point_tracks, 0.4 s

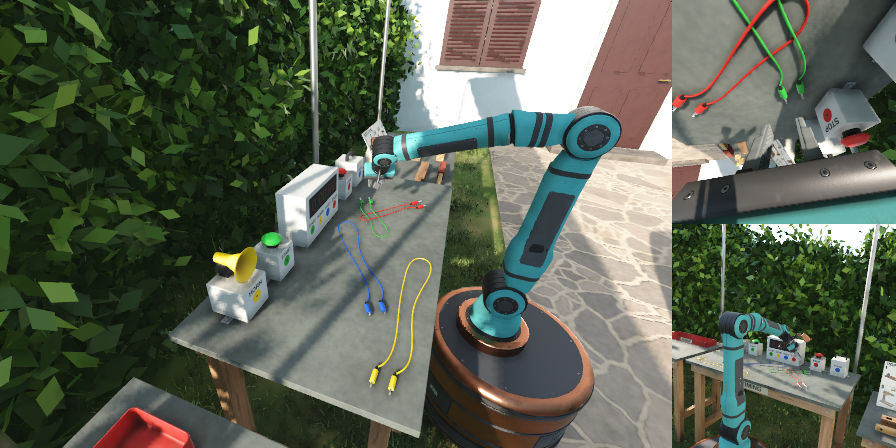R 159 -163 1248, -3 37 93, -100 0 -3, 32. Camera 618, 1 -86 -51
0: (379.1, 166.6, 1.137)
1: (380.8, 182.5, 1.249)
2: (367.9, 182.5, 1.248)

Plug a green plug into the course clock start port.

0: (375.6, 174.5, 1.188)
1: (378.6, 188.3, 1.301)
2: (366.1, 188.0, 1.302)
